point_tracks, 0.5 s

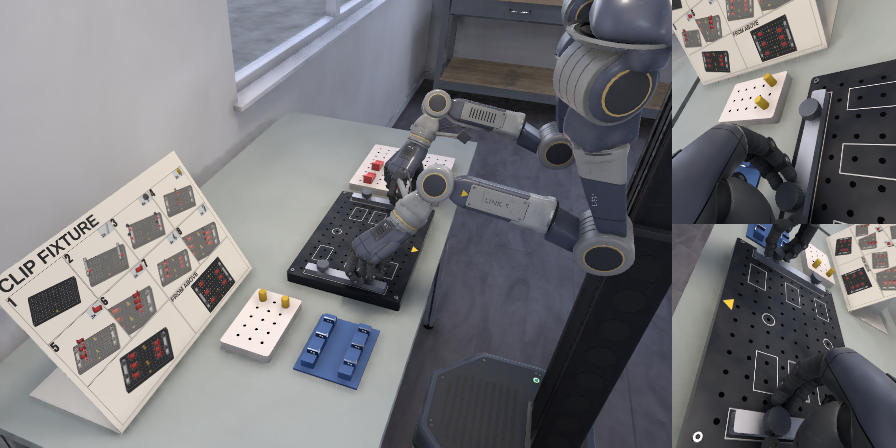R 172 -63 1229, -1 80 59, -68 43 -59, 28, tips 15 25 124, 23 69 125, 6 68 125, -10 40 66, -22 39 60. L 68 103 1002, -1 80 60, 95 -18 25, 28, tips 15 -25 124, 24 -68 125, 6 -68 125, -10 -40 64, -21 -39 58. Base. Camera 709, 1 -81 -59
0: (408.6, 155.0, 1.158)
1: (409.7, 193.9, 1.244)
2: (398.1, 201.6, 1.215)
3: (0.015, 0.025, 0.124)
4: (0.023, 0.069, 0.125)
5: (0.006, 0.068, 0.125)
6: (-0.010, 0.040, 0.066)
7: (-0.022, 0.039, 0.060)
10: (371.2, 226.6, 0.931)
11: (379.3, 271.4, 1.008)
12: (357.1, 276.1, 0.996)
13: (0.015, -0.025, 0.124)
14: (0.024, -0.068, 0.125)
15: (0.006, -0.068, 0.125)
16: (-0.010, -0.040, 0.064)
17: (-0.021, -0.039, 0.058)
base: (0.000, 0.000, 0.000)

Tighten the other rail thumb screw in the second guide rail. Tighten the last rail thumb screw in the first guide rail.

0: (408.2, 154.9, 1.158)
1: (402.2, 193.5, 1.245)
2: (405.3, 202.2, 1.213)
3: (0.015, 0.029, 0.124)
4: (0.023, 0.065, 0.125)
5: (0.006, 0.064, 0.125)
7: (-0.021, 0.039, 0.059)
10: (370.8, 226.5, 0.931)
11: (371.2, 268.2, 1.017)
12: (364.0, 280.1, 0.987)
13: (0.015, -0.029, 0.124)
14: (0.024, -0.064, 0.125)
15: (0.006, -0.064, 0.125)
16: (-0.010, -0.040, 0.066)
17: (-0.021, -0.039, 0.059)
